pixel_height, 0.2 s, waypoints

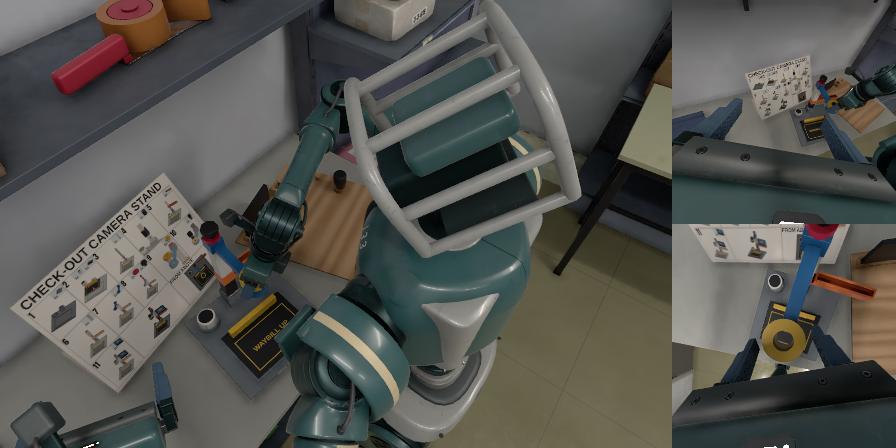R -169 766 481, -34 94 9, 25 0 97, 73. L -261 501 164, -42 50 76, 90 14 41, 110. Base. Camera 1039, -1 78 62, 100 1 0

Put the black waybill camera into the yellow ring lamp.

R253275273500500500508 L100394538 B500500500
